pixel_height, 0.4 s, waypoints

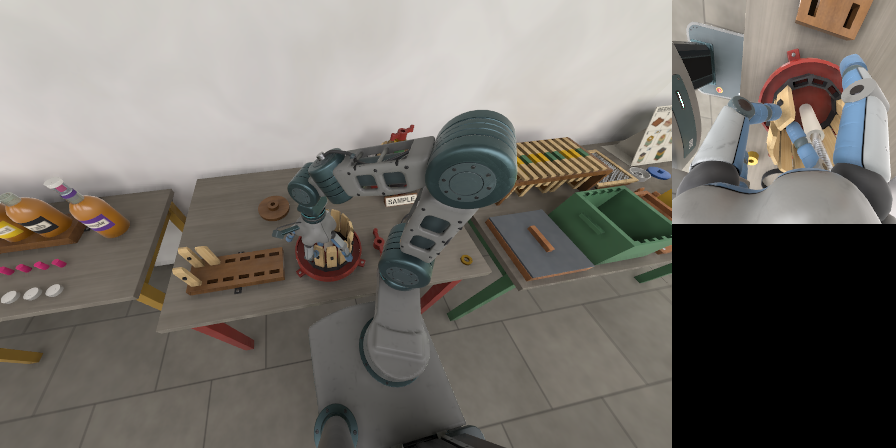R -54 591 342, 1 100 0, 35 0 94, 16, tips 0 -18 156, 98 0 156, 0 18 156, -98 0 156. Base. Head -12 54. Camera 761, 0 81 59, 100 0 0

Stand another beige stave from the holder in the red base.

R294238215500500500506t500497501i522500486m500502501r478500486 B500500500
